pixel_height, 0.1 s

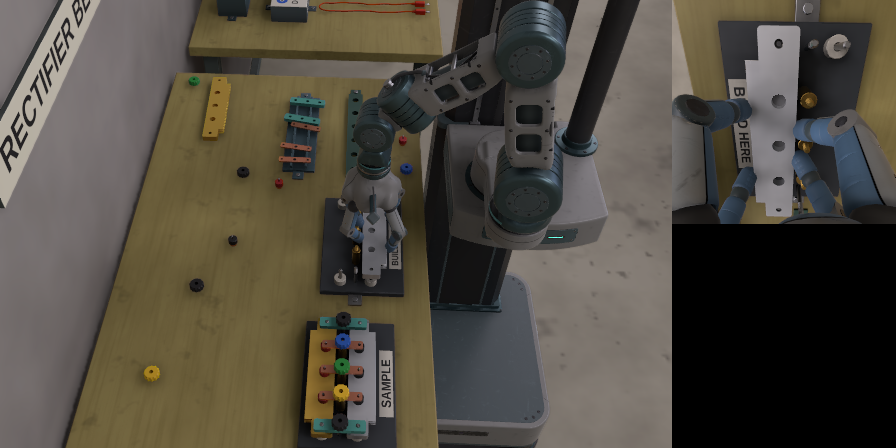R 76 1067 943, 0 100 0, -69 0 72, 62, tips 0 -56 157, 25 0 157, 0 25 157, -58 0 157. Base. Camera 1122, 1 75 67, 100 -1 0

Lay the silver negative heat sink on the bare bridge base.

R368230047500500500485t500524495i467501481m500466480r539500489 B500500500
